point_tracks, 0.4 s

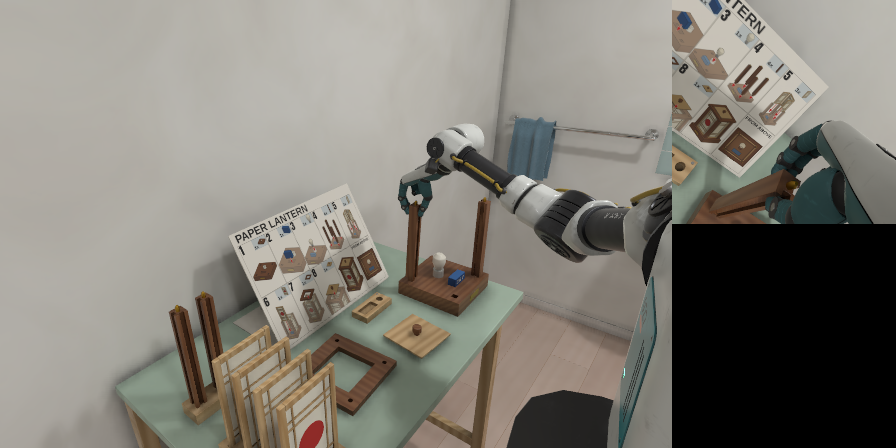R 199 -35 1134, 6 86 50, -77 -28 57, 15, tips 16 31 124, 23 62 125, 7 62 125, -10 43 56, -22 42 51. Base. Camera 714, -4 -90 -43
0: (415.6, 164.8, 1.074)
1: (420.2, 210.9, 1.124)
2: (408.0, 207.1, 1.144)
3: (0.016, 0.031, 0.124)
4: (0.023, 0.062, 0.125)
5: (0.007, 0.062, 0.125)
6: (-0.010, 0.043, 0.056)
7: (-0.022, 0.042, 0.051)
base: (0.000, 0.000, 0.000)

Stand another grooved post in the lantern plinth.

0: (413.5, 163.6, 1.090)
1: (416.3, 209.1, 1.139)
2: (409.2, 207.3, 1.151)
3: (0.018, 0.058, 0.113)
4: (0.021, 0.050, 0.120)
5: (0.006, 0.048, 0.119)
6: (-0.011, 0.044, 0.055)
